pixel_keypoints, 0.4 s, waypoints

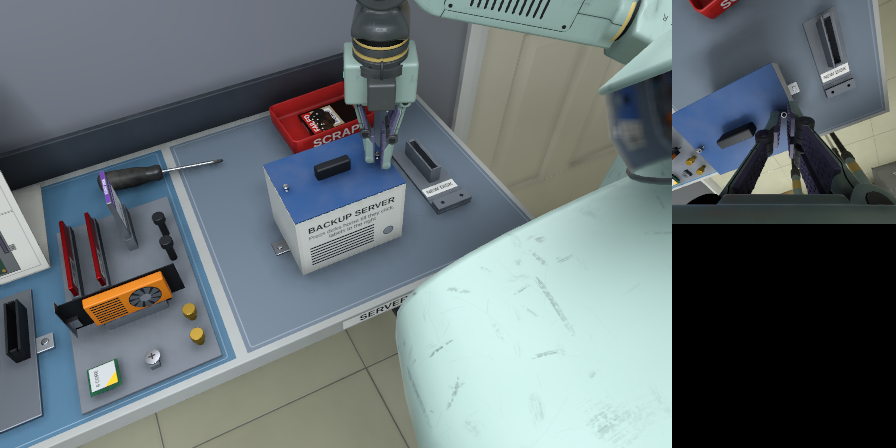R 56 -101 703, 4 64 77, 100 -2 -3, 7. Camera 611, -4 -64 -77

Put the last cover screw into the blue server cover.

R537274504532381511540393496
